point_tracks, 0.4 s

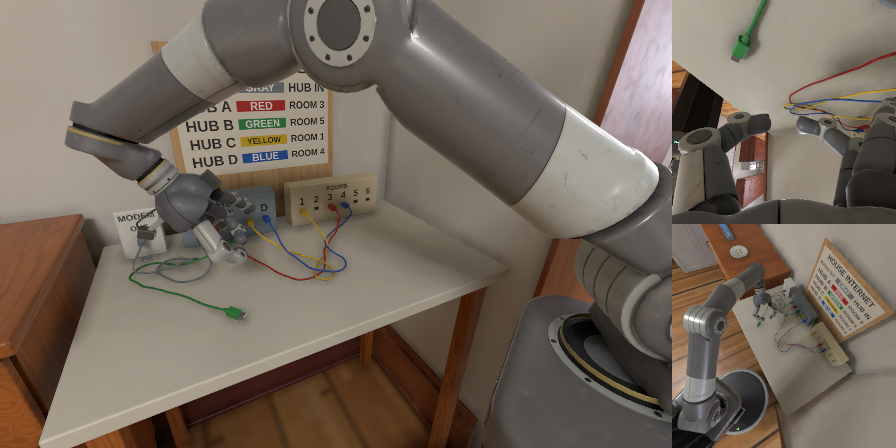R -178 47 596, 56 65 52, -25 -47 85, 31, tips 0 -28 158, 30 123 159, 0 26 160, -30 124 157. Base. Camera 1223, 1 -91 -42
0: (192.6, 205.3, 0.534)
1: (242.4, 254.8, 0.575)
2: (242.6, 240.7, 0.618)
3: (0.000, -0.028, 0.158)
4: (0.030, 0.123, 0.159)
5: (0.000, 0.026, 0.160)
6: (-0.030, 0.124, 0.157)
base: (0.000, 0.000, 0.000)

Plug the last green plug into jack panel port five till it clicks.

0: (188.8, 223.0, 0.530)
1: (225.3, 284.1, 0.546)
2: (239.2, 267.0, 0.589)
4: (0.030, 0.125, 0.157)
